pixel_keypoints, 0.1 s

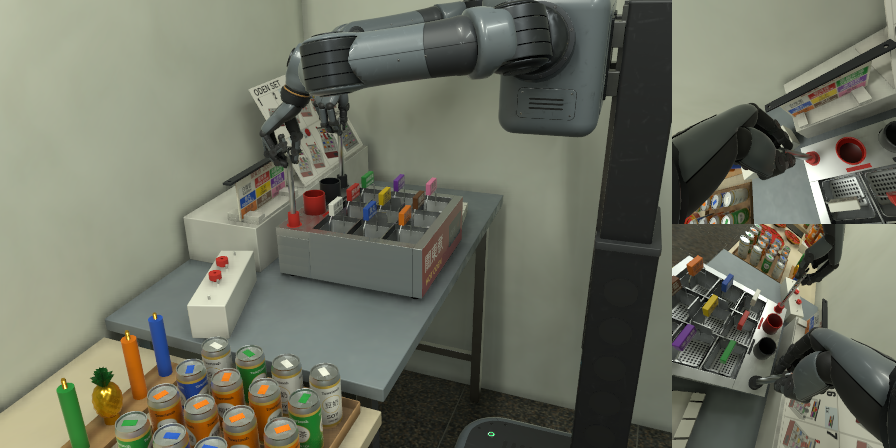R 9 -250 1679, 21 81 55, -62 54 -57, 3, tips 16 37 123, 25 59 125, 6 54 123, -13 40 59. L -105 -146 1457, 27 90 35, 95 -19 -26, 5, tips 18 -37 123, 25 -59 125, 6 -57 124, -13 -40 59. Base. Camera 741, -5 -91 -40

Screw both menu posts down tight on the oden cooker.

R490290506505353498500357503t506533484i498480491m500489494r500501499 L440323507456401499450402502t500479491i499513495m500510495r500499499 B500500500
